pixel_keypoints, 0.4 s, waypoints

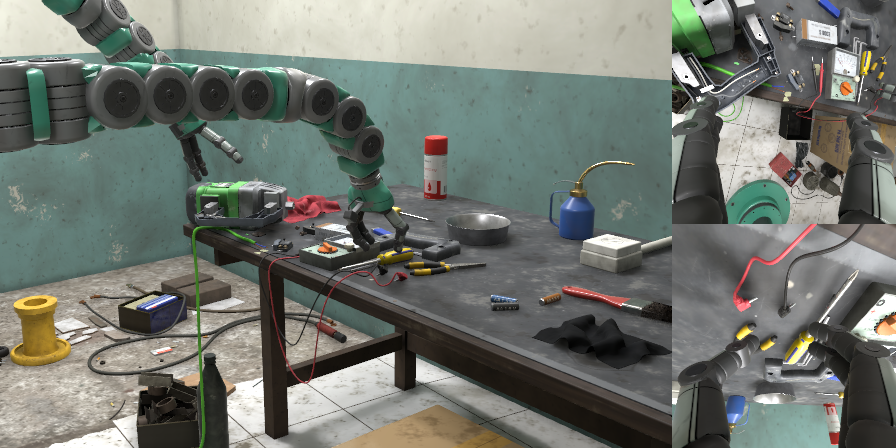R 92 38 1677, 23 80 55, -84 -12 53, 51, tips 0 -35 146, 12 33 147, -12 33 147. L -263 -130 1863, 54 79 29, 65 -17 -74, 126, tips 0 76 145, 12 -75 147, -12 -75 147. Camera 530, -1 -97 -25

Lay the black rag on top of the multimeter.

R532442496559521497531515496t500500500i500501500m500500500 L350345500399401502364422499t500499500i500500499m500500500
